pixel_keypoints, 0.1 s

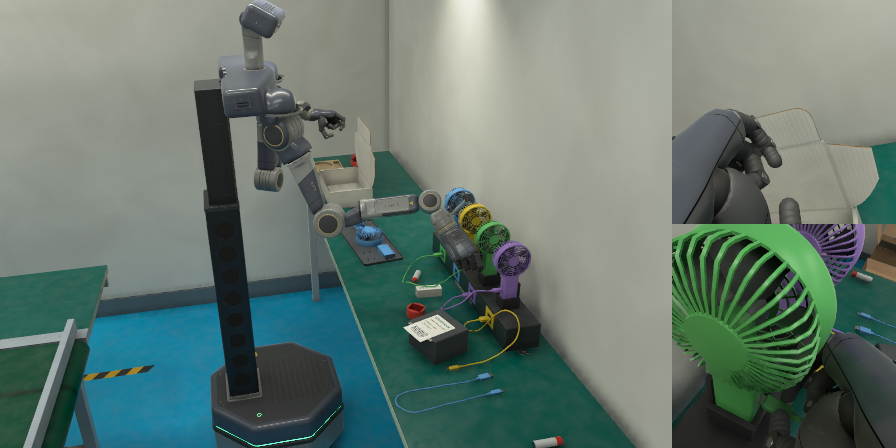R 409 130 1848, 44 76 47, 28 39 -88, 2, tips 19 35 107, 18 57 108, 6 45 62, -10 44 56, -22 42 51. L 6 -348 2472, 49 82 31, -77 57 -29, 17, tips 17 -25 106, 17 -70 108, 6 -44 74, -10 -41 66, -21 -39 60. Base. Camera 1051, -4 -90 -43

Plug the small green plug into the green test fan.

R624519500638563498639566502t500509495i501493496m500500501r500500500l500500500 L485326500498368501503363499t500500500i500500500m500500500r500500499l500500500 B500500500
